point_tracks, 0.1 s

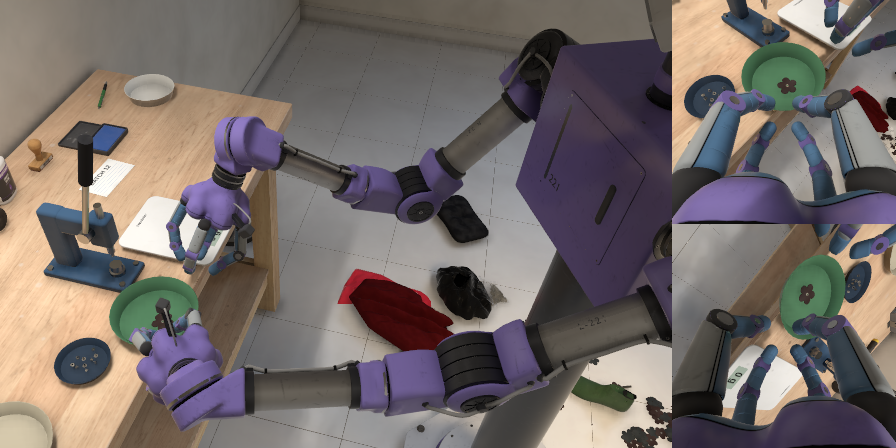R -278 69 1219, -40 82 41, -91 -42 -6, 47, tips 0 -39 179, 30 0 179, 0 28 180, -28 0 180. L -303 218 1113, -40 -10 91, 46 -88 11, 42, tips 0 30 179, 31 0 179, 0 -31 179, -31 0 179. Camera 1007, 4 -71 -70
0: (214.9, 207.5, 1.170)
1: (210.8, 264.5, 1.221)
2: (179.7, 250.5, 1.217)
3: (0.000, -0.039, 0.179)
4: (0.030, 0.000, 0.179)
5: (0.000, 0.028, 0.180)
6: (-0.028, 0.000, 0.180)
10: (179.5, 363.0, 1.004)
11: (176.6, 327.6, 1.116)
12: (160.1, 358.2, 1.110)
13: (0.000, 0.030, 0.179)
14: (0.031, 0.000, 0.179)
15: (0.000, -0.031, 0.179)
16: (-0.031, 0.000, 0.179)

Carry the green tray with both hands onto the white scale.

0: (214.9, 214.1, 1.177)
1: (207.8, 269.6, 1.225)
2: (182.2, 259.7, 1.217)
3: (0.000, -0.027, 0.179)
4: (0.026, 0.000, 0.179)
5: (0.000, 0.025, 0.179)
6: (-0.025, 0.000, 0.179)
10: (179.5, 362.9, 1.004)
11: (176.6, 327.5, 1.116)
12: (160.1, 358.2, 1.110)
